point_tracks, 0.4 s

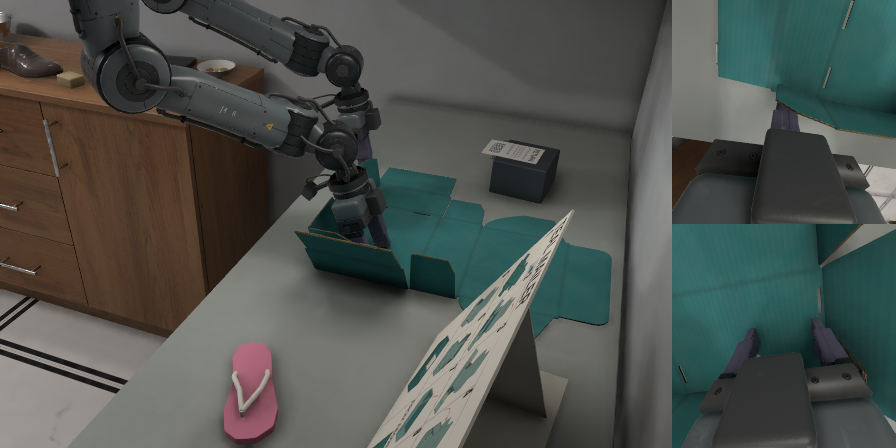R 68 50 1167, 33 86 39, -33 49 -80, 75. L 63 -123 1379, 22 88 43, -33 48 -81, 0. Base. Camera 670, 0 -85 -52
0: (351.6, 191.6, 1.120)
1: (381.2, 237.9, 1.205)
2: (365.7, 266.5, 1.129)
10: (353.1, 108.5, 1.328)
11: (363.8, 165.6, 1.371)
12: (366.7, 161.6, 1.387)
base: (0.000, 0.000, 0.000)

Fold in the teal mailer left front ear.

0: (347.3, 200.6, 1.125)
1: (375.9, 246.1, 1.211)
2: (360.8, 275.1, 1.134)
10: (374.8, 127.4, 1.280)
11: (382.6, 185.7, 1.327)
12: (385.2, 181.2, 1.344)
base: (0.001, 0.000, 0.000)
